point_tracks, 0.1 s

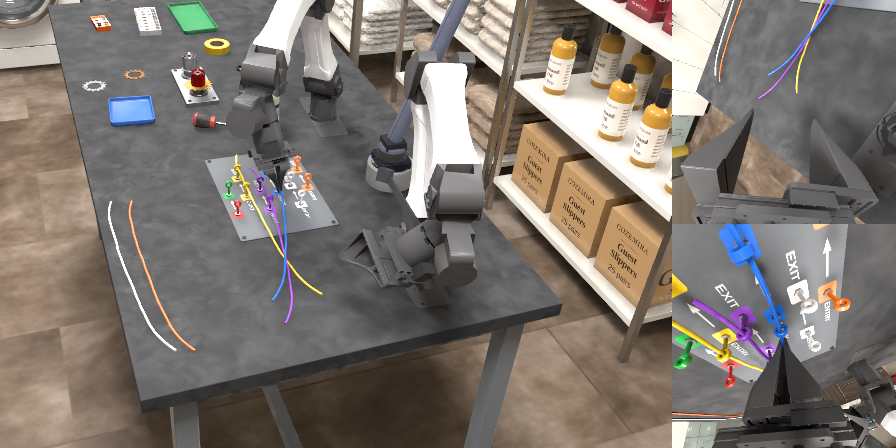R -116 -77 1622, 21 91 35, 96 -27 11, 2. L 39 53 1329, -69 50 52, 65 11 76, 75. Camera 940, 6 -80 -59
0: (263.3, 128.6, 1.579)
1: (272.5, 186.5, 1.621)
2: (282.8, 183.7, 1.623)
10: (412.3, 218.6, 1.266)
11: (376.1, 257.4, 1.364)
12: (340.3, 252.9, 1.293)

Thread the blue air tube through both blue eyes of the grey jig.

0: (262.7, 127.4, 1.584)
1: (272.4, 185.0, 1.626)
2: (281.9, 182.4, 1.628)
10: (412.3, 218.6, 1.266)
11: (376.1, 257.4, 1.364)
12: (340.3, 253.0, 1.293)
